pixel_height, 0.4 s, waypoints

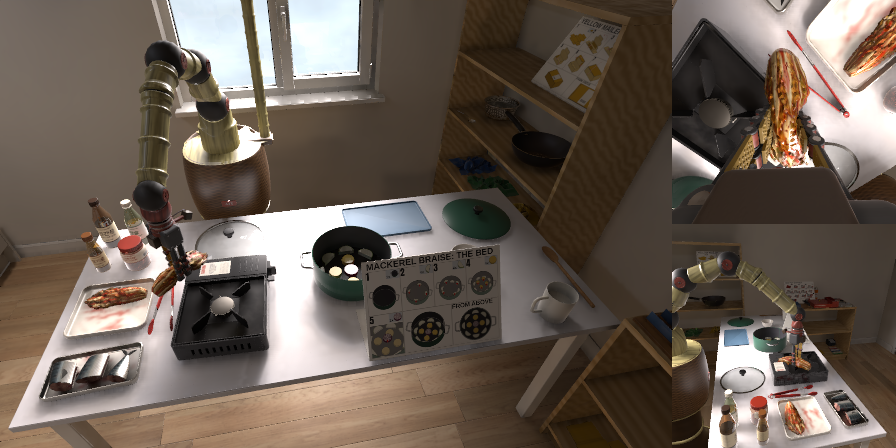R -494 846 817, -1 100 -1, -83 0 55, 34. Base. Camera 1022, 0 63 77, 100 1 0

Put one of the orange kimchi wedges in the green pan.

R231260177501447500497 B500500500
